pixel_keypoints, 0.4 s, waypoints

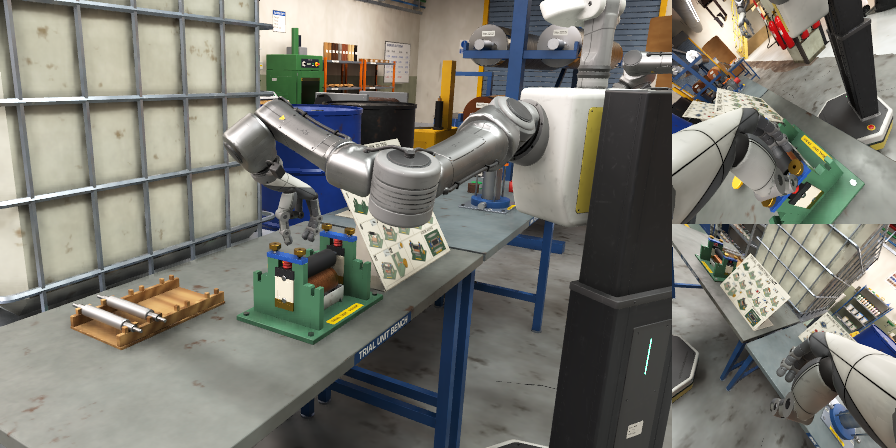R 803 -262 1760, -2 96 26, -99 -6 16, 34, tips 14 26 134, 25 76 136, 7 76 136, -11 76 131. L -77 25 1174, -1 96 28, -74 18 -65, 34, tips 15 -26 134, 26 -76 136, 7 -76 135, -11 -43 71. Base. Camera 539, 2 -97 -26

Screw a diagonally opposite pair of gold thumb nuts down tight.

R766263485767324485752324484t500500500m500499500 L462356477451448475474442479t500500500i500500500m500500500r500500500 B500500500
